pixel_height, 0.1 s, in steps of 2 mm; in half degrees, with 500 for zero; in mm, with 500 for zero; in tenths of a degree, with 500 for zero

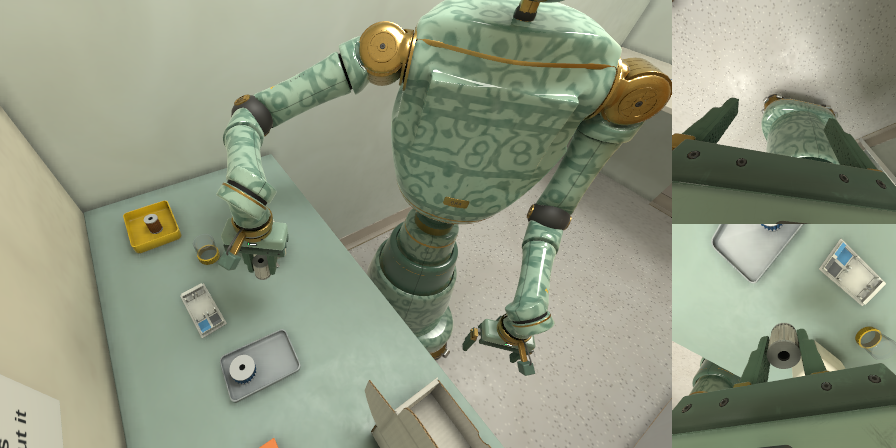R -123 574 384, 0 100 0, -100 0 8, 33. L 444 837 316, 0 100 0, -97 0 24, 110. Base. Camera 1554, 4 75 66, 100 -5 0

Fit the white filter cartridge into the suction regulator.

R259244492501500499495 L488350359500500500500 B500500500
